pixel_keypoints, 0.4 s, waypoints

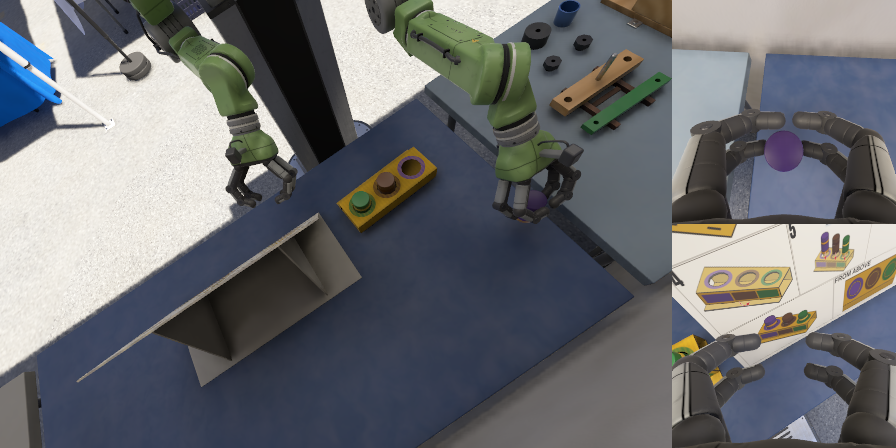R -142 -45 649, 21 88 42, -97 13 20, 42, tips 18 -29 131, 18 29 130, -18 29 131, -18 -29 131. L 365 -24 534, 53 76 39, -81 58 -2, 6, tips 18 15 126, 18 -7 124, -18 -24 130, -18 24 130. Base. Camera 655, -23 -36 -90

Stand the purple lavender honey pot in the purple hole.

R415384500448463499419470501t500499500i500500500m500500500r500500500 L639352539646452539666435534t500505504i500487507m500505500r500494501 B500500500
